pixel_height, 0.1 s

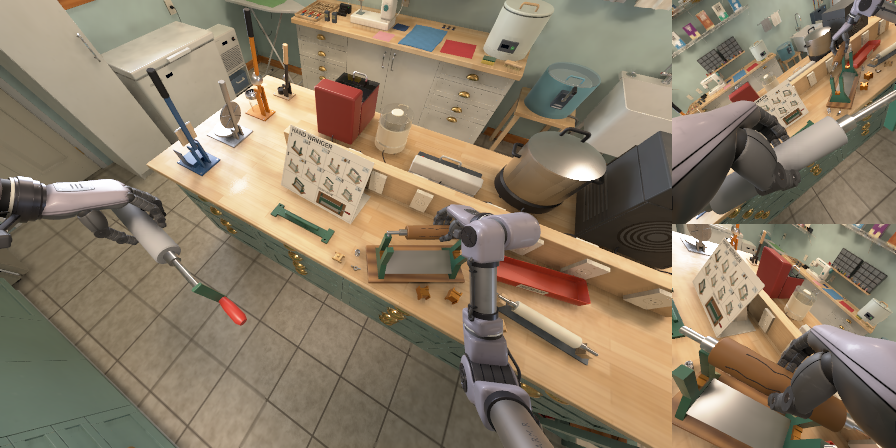R 318 598 322, -14 99 0, 0 0 100, 37, tips 15 20 125, 23 72 125, 5 73 125, -13 73 122, -33 70 110. L -381 394 214, 11 99 -9, -64 0 -76, 38, tips 15 -20 124, 23 -72 126, 5 -73 126, -13 -73 122, -33 -71 109. Base. Head 0 60. Camera 902, 0 87 50, 100 0 0

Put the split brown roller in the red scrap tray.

R440229306500500500485t502524494i499488498m500493498r500496499l499499500 L144228510500500500485t502474493i501513497m500507498r499503500l499502500 B501498498
